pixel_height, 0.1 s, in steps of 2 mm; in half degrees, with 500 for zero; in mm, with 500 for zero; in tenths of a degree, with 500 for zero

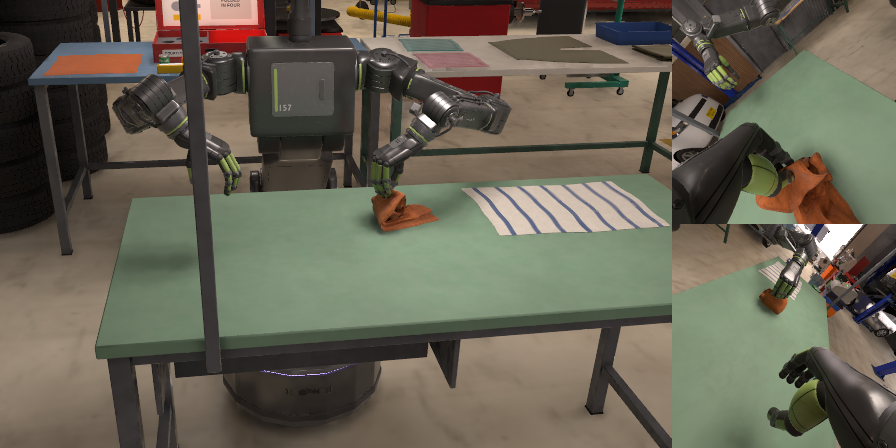R -245 573 1382, 0 100 -1, 100 0 9, 44, tips 15 17 124, 21 76 125, 4 76 125, -13 77 122, -27 79 109. L 121 649 1555, -7 100 -3, 96 8 25, 1, tips 13 -36 125, 21 -54 127, 1 -52 126, -13 -48 122, -28 -49 109. Base. Camera 1529, 1 43 90, 100 -1 0

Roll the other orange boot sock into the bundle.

R212185478500500500501t500499500i500500500m500501500r500500500l500500500 L393190437494489523499t506461480i497525488m504514493r500500500l500499500 B500500500
